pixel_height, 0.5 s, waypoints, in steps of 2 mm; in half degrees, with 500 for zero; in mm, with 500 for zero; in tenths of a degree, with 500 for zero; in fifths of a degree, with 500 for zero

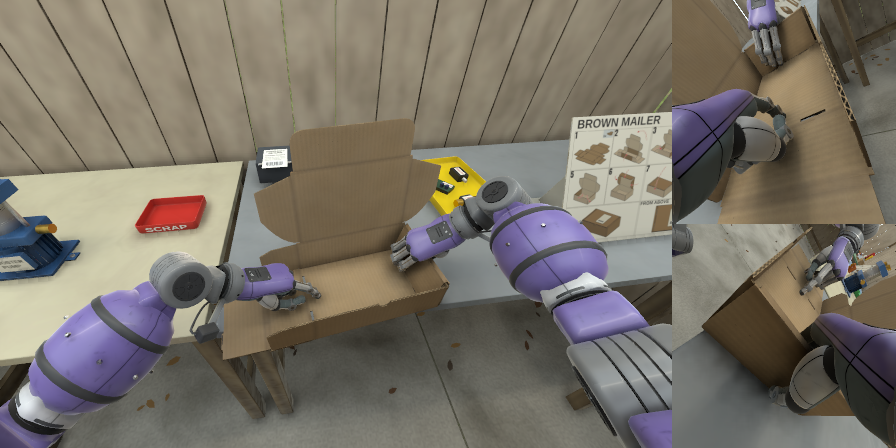R 174 473 393, -9 94 33, -96 0 -27, 27, tips 17 33 123, 21 75 126, 4 75 126, -13 71 121. L -99 496 297, 16 98 9, -84 18 -50, 0, tips 32 -78 95, 29 -110 121, 6 -41 64, -10 -37 58. Base. Head 19 42. Camera 1275, 0 67 74, 100 0 0

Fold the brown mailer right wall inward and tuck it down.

R413262400500500500473t502530487i499474494m500488497r500496499 L287306389499500501500t500500500i499504501m500501500r500500500 B500500500
